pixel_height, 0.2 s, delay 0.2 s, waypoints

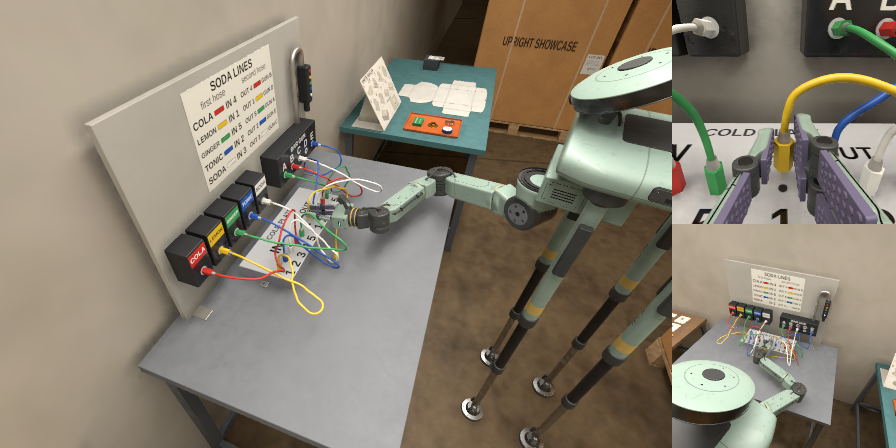R -93 811 977, -92 15 36, 36 0 93, 17. Base. Camera 915, -1 66 75, 100 1 0

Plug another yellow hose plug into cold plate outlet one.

R327215104500500500483 B500500500
